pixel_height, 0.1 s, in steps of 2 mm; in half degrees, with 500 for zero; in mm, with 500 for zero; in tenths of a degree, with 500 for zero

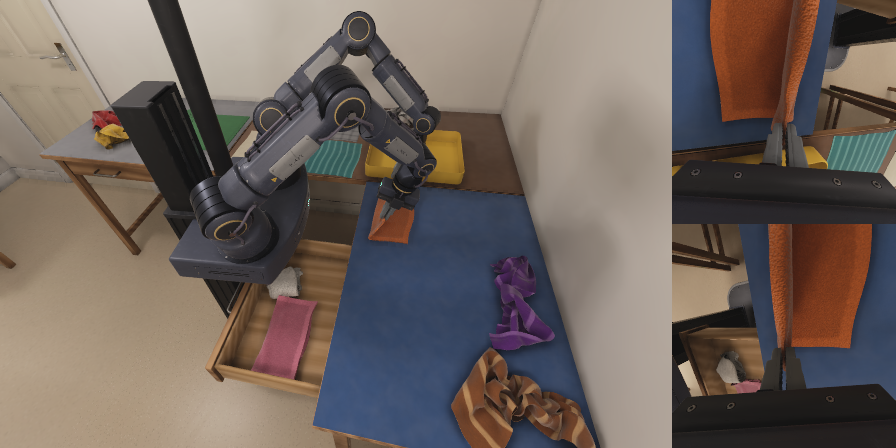R 119 692 697, -32 94 8, 92 33 -20, 4. L 177 693 894, -32 94 8, -92 -33 20, 4. Base. Camera 1589, -3 72 69, 100 5 0

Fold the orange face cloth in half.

R390217442502500509498 L399177442502500509498 B500500500
